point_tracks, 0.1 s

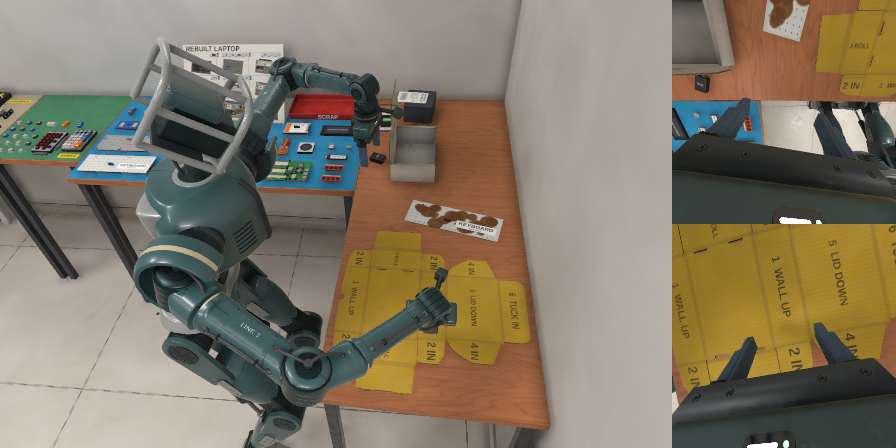R 229 230 1208, 16 31 94, 98 4 -18, 81. L 100 -208 1434, 12 69 72, -38 70 -61, 90. Base. Camera 1099, -8 -71 -70
0: (430.3, 310.5, 1.095)
1: (408.2, 315.9, 1.217)
2: (450.2, 318.9, 1.199)
10: (366.3, 116.1, 1.348)
11: (362.9, 163.0, 1.401)
12: (375.8, 139.6, 1.468)
base: (0.000, 0.000, 0.000)

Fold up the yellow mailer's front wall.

0: (430.0, 312.0, 1.099)
1: (413.3, 317.7, 1.219)
2: (444.8, 319.9, 1.205)
10: (364.8, 131.6, 1.328)
11: (359.8, 177.9, 1.385)
12: (378.6, 154.3, 1.443)
